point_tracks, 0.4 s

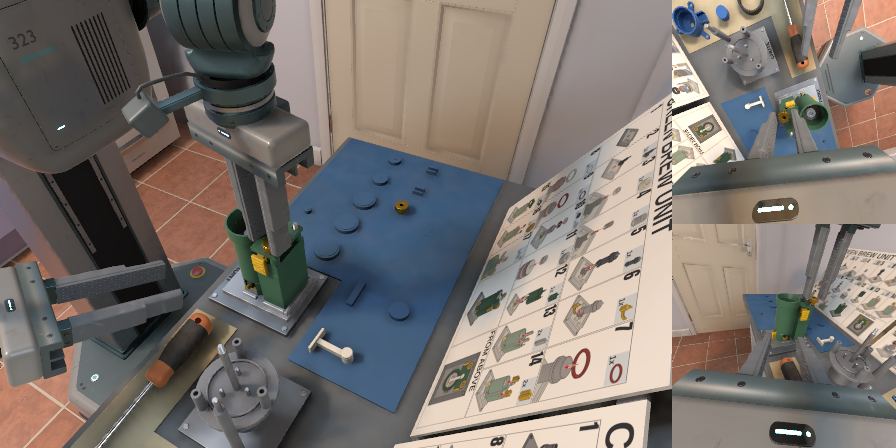R -209 75 567, 78 -17 61, 59 55 -60, 46. L -78 13 540, 5 71 70, -75 -44 50, 27. Camera 538, -4 -72 -70
0: (47.9, 312.9, 0.494)
1: (152.3, 268.3, 0.586)
2: (172.2, 302.4, 0.547)
10: (249.4, 148.4, 0.456)
11: (253.8, 225.1, 0.552)
12: (281.7, 243.6, 0.528)

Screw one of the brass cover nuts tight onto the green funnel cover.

0: (48.4, 312.6, 0.494)
1: (152.7, 268.2, 0.586)
2: (172.5, 302.2, 0.547)
10: (251.0, 152.1, 0.460)
11: (258.6, 230.2, 0.552)
12: (278.9, 243.5, 0.535)
